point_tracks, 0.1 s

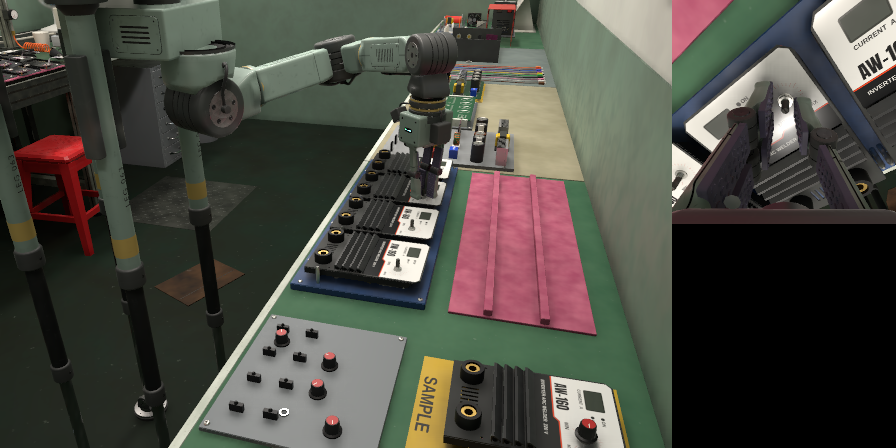R 162 -68 1049, 1 89 45, -81 27 -52, 17. Base. Camera 1264, 0 -89 -45
0: (424.8, 125.1, 0.995)
1: (427.8, 184.7, 1.059)
2: (413.4, 189.3, 1.040)
base: (0.000, 0.000, 0.000)

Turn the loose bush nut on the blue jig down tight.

0: (424.3, 125.7, 0.995)
1: (426.9, 185.0, 1.060)
2: (413.2, 190.0, 1.039)
